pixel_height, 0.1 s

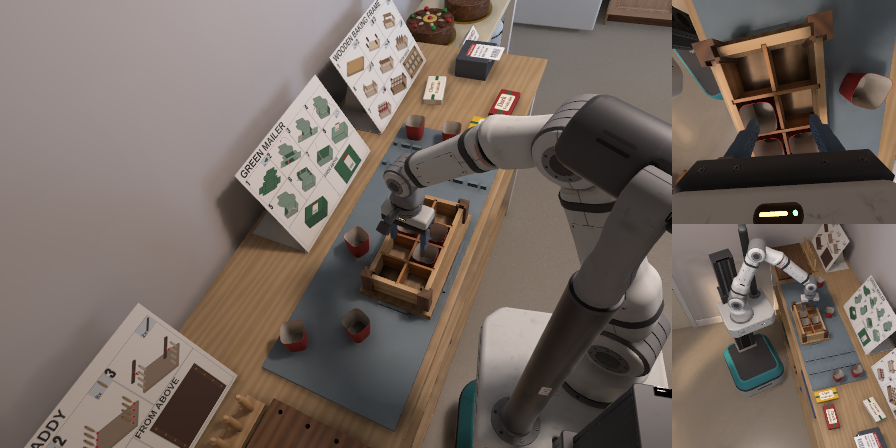R 38 906 632, 0 100 0, -84 0 54, 69. Base. Camera 1033, -12 79 61, 99 15 0

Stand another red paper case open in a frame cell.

R387232124500516500500 B500500500
